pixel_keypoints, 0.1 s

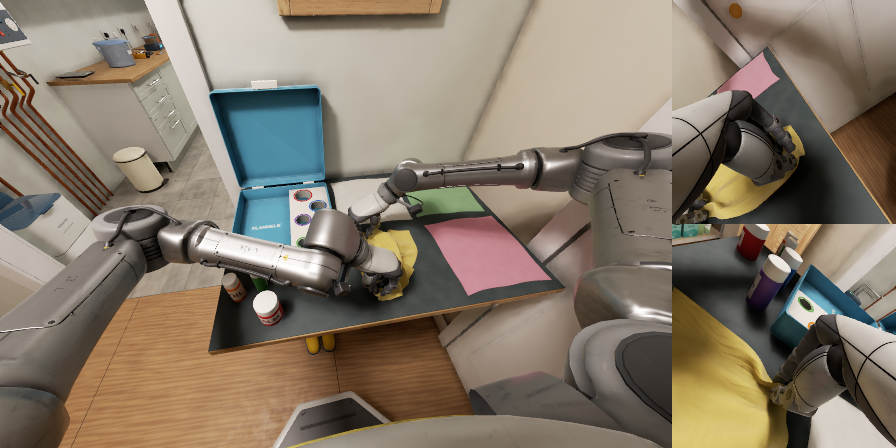R 76 38 688, -3 69 72, -99 10 -14, 0, tips 16 33 134, 19 49 134, 7 49 135, -12 52 131. L 103 157 541, 2 70 72, -99 13 -10, 0, tips 18 -45 132, 25 -60 135, 6 -50 133, -12 -52 132. Base. Head -12 46. Camera 541, 0 -69 -72

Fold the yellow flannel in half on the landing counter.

R528470490527514491520515491t502523492i502490496m499496497r500500500 L548552499t501485494i498512496m500503498r500499500 B500500500
